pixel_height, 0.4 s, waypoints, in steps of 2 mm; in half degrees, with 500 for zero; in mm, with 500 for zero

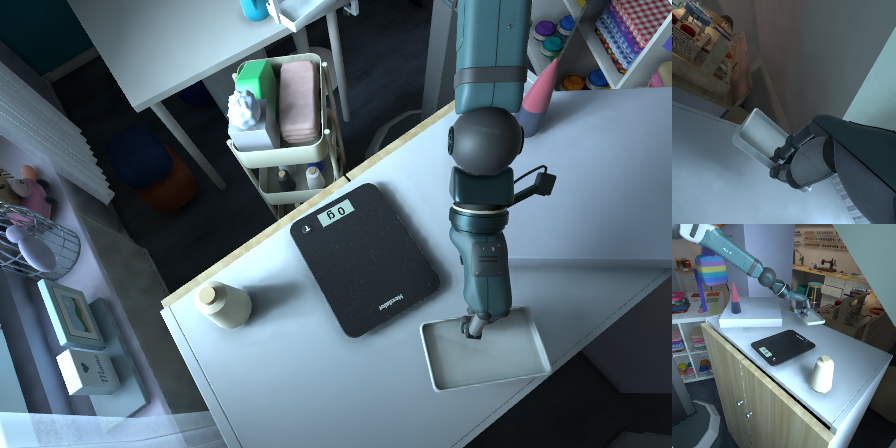R 117 574 98, -6 97 -24, -1 -24 -97, 0, tips 15 39 124, 25 50 125, 3 54 125. Camera 1760, -11 92 38, 99 12 0

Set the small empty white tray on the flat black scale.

R453296594500504500500t504524490i494484492m501492496
